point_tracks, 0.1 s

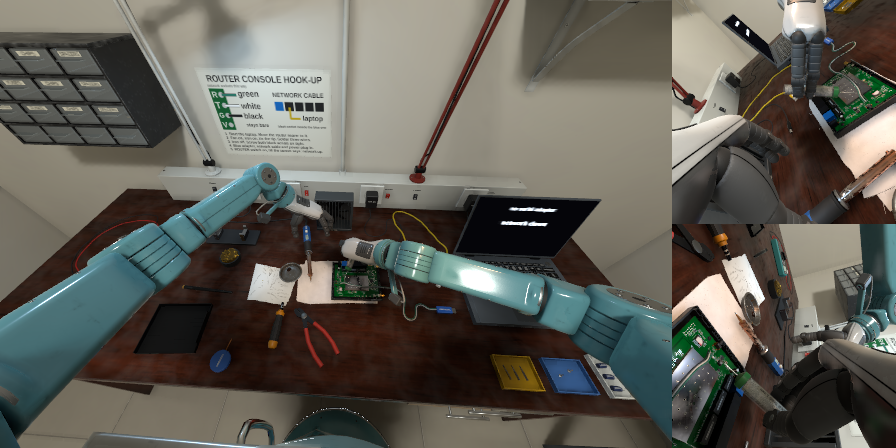R 52 80 629, 2 15 99, -94 -33 7, 11, tips 16 34 124, 21 60 127, 4 60 126. L -75 25 681, 0 69 72, -99 11 -11, 79, tips 15 -1 124, 24 -94 127, 6 -96 125. Base. Head 3 47. Camera 1344, 0 -69 -73
0: (357.0, 250.7, 0.510)
1: (358.9, 253.5, 0.628)
2: (348.4, 249.8, 0.630)
3: (0.016, 0.034, 0.124)
4: (0.021, 0.060, 0.127)
5: (0.004, 0.060, 0.126)
10: (307.0, 201.4, 0.594)
11: (294.0, 233.2, 0.676)
12: (326.7, 229.5, 0.686)
13: (0.015, -0.001, 0.124)
14: (0.024, -0.094, 0.127)
15: (0.006, -0.096, 0.125)
base: (0.000, 0.000, 0.000)
head: (0.060, 0.815)

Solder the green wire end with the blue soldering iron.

0: (357.0, 250.7, 0.510)
1: (357.1, 252.9, 0.628)
2: (350.3, 250.5, 0.629)
3: (0.017, 0.050, 0.119)
4: (0.020, 0.051, 0.124)
5: (0.004, 0.055, 0.124)
10: (305.8, 203.4, 0.601)
11: (295.8, 234.3, 0.683)
12: (322.8, 231.3, 0.692)
13: (0.015, -0.013, 0.124)
14: (0.024, -0.090, 0.126)
15: (0.006, -0.084, 0.125)
head: (0.058, 0.815)
